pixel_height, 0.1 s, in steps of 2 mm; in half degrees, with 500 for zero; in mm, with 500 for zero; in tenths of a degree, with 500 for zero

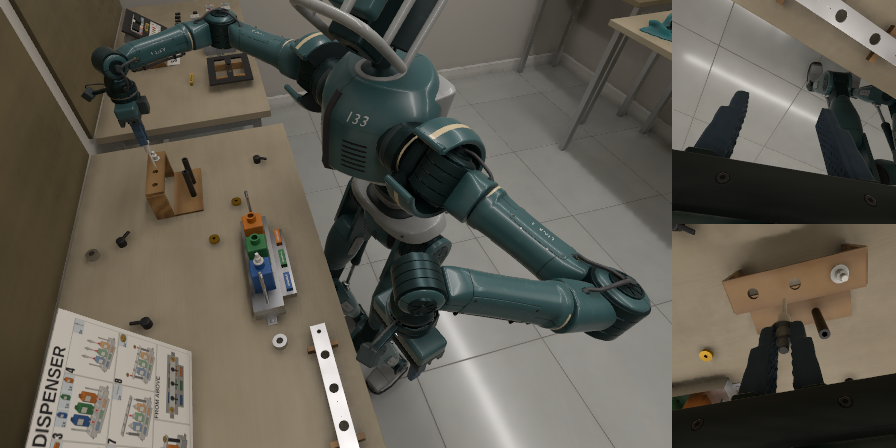R -531 639 892, -1 100 -1, -26 1 96, 13. L 93 626 277, 0 100 1, -51 -1 86, 60. Base. Camera 1687, -1 74 67, 100 2 0

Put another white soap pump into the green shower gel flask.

R151140533500500499497 L400353530 B500500500
